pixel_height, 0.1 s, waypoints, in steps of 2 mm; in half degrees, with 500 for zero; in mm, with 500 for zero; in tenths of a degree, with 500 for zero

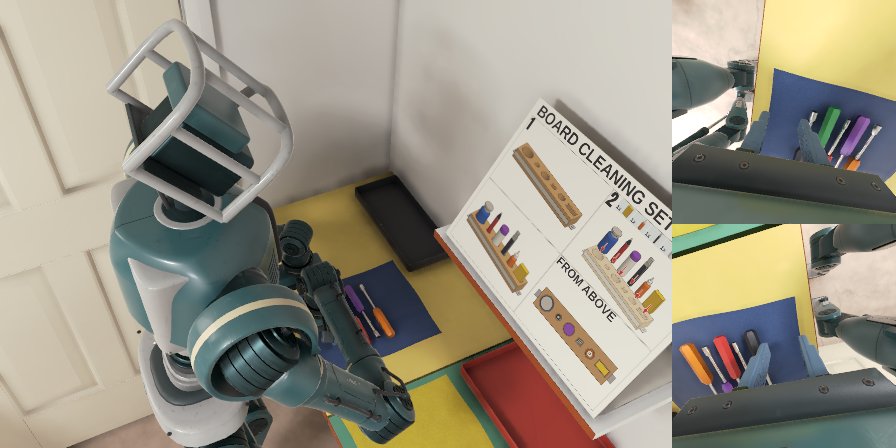R -39 1248 856, 1 100 -3, -91 0 -42, 41. L -91 1246 969, 0 100 -1, 91 0 41, 41. Base. Camera 2078, -1 72 70, 100 1 0

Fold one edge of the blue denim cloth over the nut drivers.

R321342415500500501500 L299300416501499500500 B501499500
